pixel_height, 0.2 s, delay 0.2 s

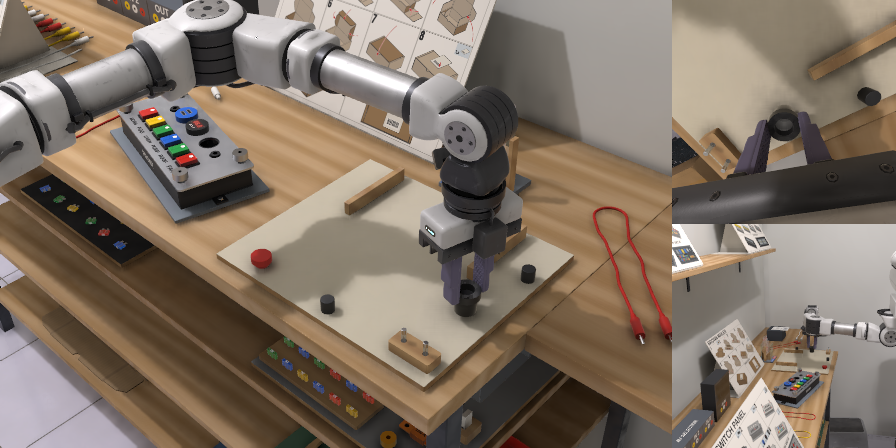R 129 688 789, 0 100 0, 87 0 50, 33. Base. Camera 736, -2 60 80, 100 4 0

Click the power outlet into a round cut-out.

R466268074500500500490 B500500500
